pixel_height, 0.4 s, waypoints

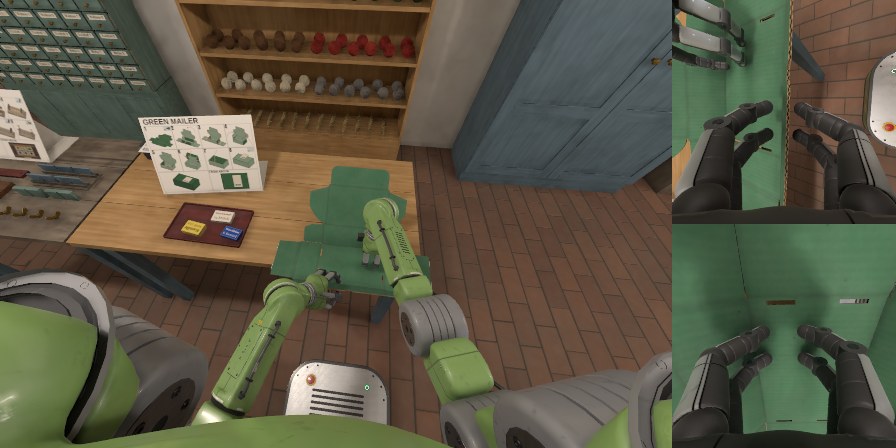R 120 787 404, -1 100 0, -12 0 -99, 30, tips 18 -23 147, 18 23 147, -18 24 147, -18 -23 147. L -13 757 280, 42 81 42, -10 50 -86, 23, tips 18 18 146, 18 -20 147, -18 -21 147, -18 19 146. Base. Camera 805, 0 82 57, 100 0 0

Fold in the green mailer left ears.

R369256012500500500505t500500500i500504502m500498500r500499500 L327285096510501500521t500513501i500489499m500489500r500512500 B500500500
